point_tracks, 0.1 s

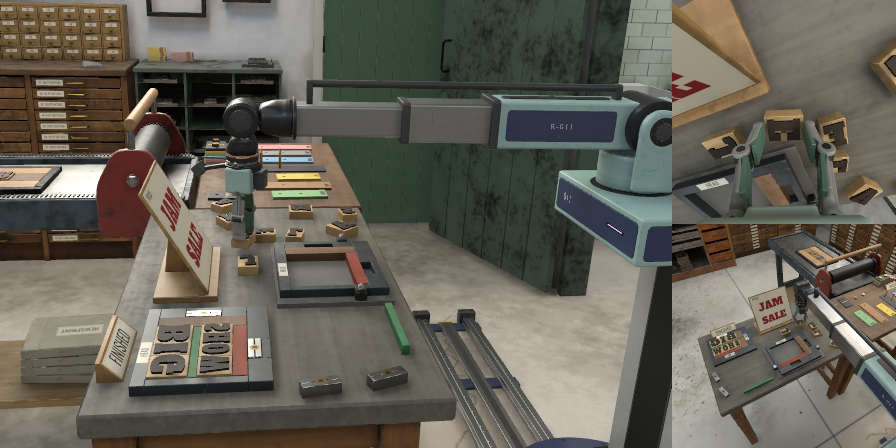R -187 11 1457, -3 95 32, 19 -31 93, 47. Camera 1395, 3 -95 -32
0: (241.7, 171.0, 1.419)
1: (237.4, 233.7, 1.426)
2: (247.7, 223.2, 1.488)

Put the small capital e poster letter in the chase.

0: (250.6, 154.9, 1.388)
1: (245.3, 218.0, 1.401)
2: (257.2, 209.9, 1.452)
